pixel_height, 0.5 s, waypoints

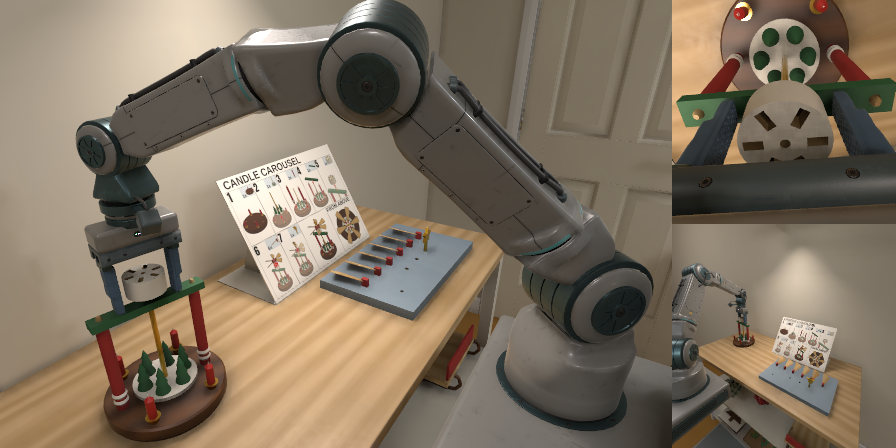R -285 344 541, 0 100 0, -71 0 -71, 75. Base. Camera 544, 0 40 92, 100 1 0

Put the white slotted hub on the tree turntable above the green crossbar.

R144274231499500500501 B500500500
